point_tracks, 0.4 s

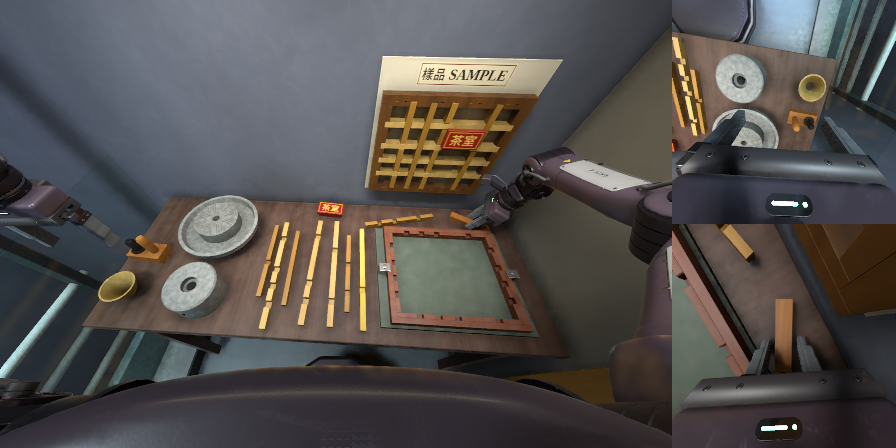R 456 -10 755, -29 45 84, 46 -71 54, 37. L -495 30 432, 0 61 80, -100 0 0, 110. Base. Head 0 53. Camera 616, 0 -60 -80
0: (503.0, 200.9, 0.654)
1: (469.1, 226.1, 0.740)
2: (471.3, 214.2, 0.771)
10: (5.7, 194.3, 0.337)
11: (44.9, 238.4, 0.432)
12: (112.3, 238.2, 0.432)
base: (0.000, 0.000, 0.000)
head: (-0.001, 0.919)

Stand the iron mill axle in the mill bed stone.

0: (502.2, 201.9, 0.658)
1: (469.3, 222.9, 0.753)
2: (470.1, 218.7, 0.764)
10: (5.4, 194.5, 0.336)
11: (44.7, 238.5, 0.432)
12: (112.2, 238.3, 0.432)
